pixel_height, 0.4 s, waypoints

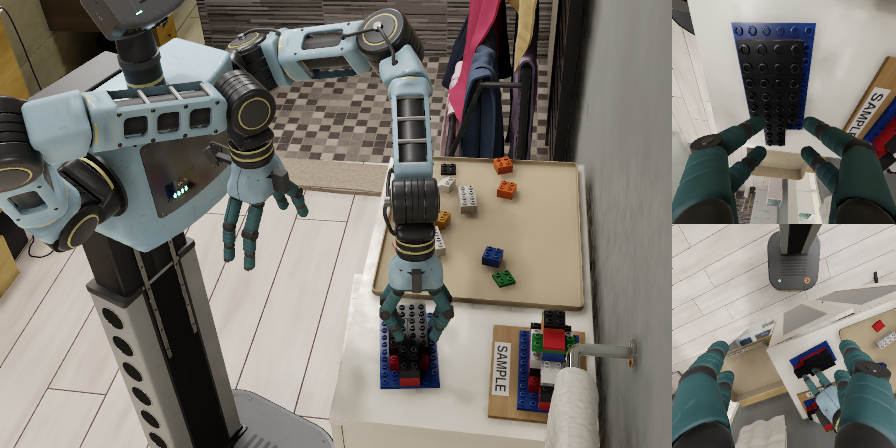R -167 777 917, 0 100 0, 55 0 83, 112, tips 19 -66 131, 19 66 131, -19 66 131, -19 -66 131. L 47 976 893, -3 97 -24, 100 2 -4, 38, tips 18 27 131, 19 -27 131, -19 -27 131, -19 27 131. Base. Camera 1062, -5 64 76, 100 8 0

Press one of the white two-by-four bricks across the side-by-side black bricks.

R266229285500500500500 L439254088511500499499t500500500i500500500m500500500r500500500 B500500500
